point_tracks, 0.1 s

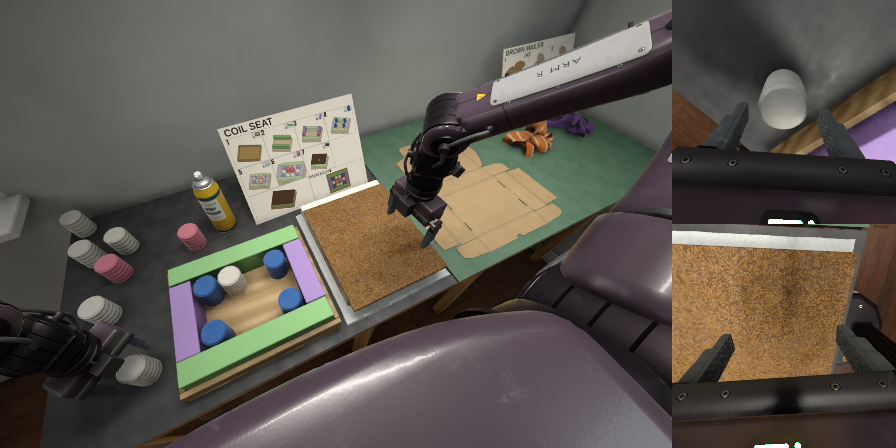R 175 4 638, 0 59 80, 54 68 -50, 110. L -424 291 533, 0 59 80, 34 -76 56, 74. Base. Head -25 54. Camera 691, 0 -59 -81
0: (419.6, 190.3, 0.542)
1: (389.5, 207.2, 0.671)
2: (425.8, 243.6, 0.606)
10: (80.4, 354.7, 0.437)
11: (143.9, 342.4, 0.560)
12: (107.4, 391.8, 0.507)
base: (0.000, 0.000, 0.000)
head: (-0.442, 0.936)

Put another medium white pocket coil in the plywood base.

0: (419.5, 190.1, 0.542)
1: (389.5, 207.2, 0.671)
2: (425.8, 243.5, 0.605)
10: (85.0, 356.0, 0.444)
11: (146.6, 343.6, 0.567)
12: (110.9, 392.4, 0.514)
